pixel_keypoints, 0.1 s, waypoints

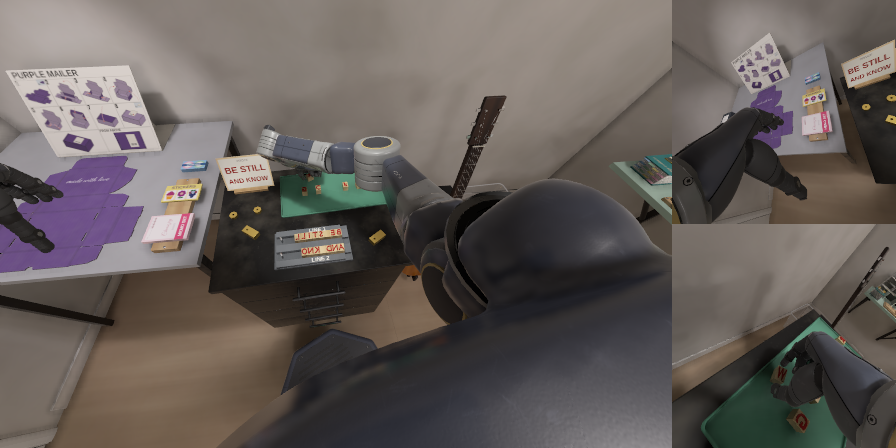R -98 -182 822, -8 43 90, 86 -44 28, 17, tips 15 24 125, 15 70 126, 6 43 73, -10 40 66, -21 39 60. L -470 -11 364, 0 54 84, 51 72 -47, 96, tips 15 12 123, 21 -106 124, 4 -106 125, -13 -107 122, -28 -104 102. Base. Head -31 57. Camera 1443, 0 -54 -84

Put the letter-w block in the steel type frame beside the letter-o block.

R471390500469427501476423498t500507500i500493500m501501500r500500500l500500500 L120402500209529500215454500 B500500500 E502499
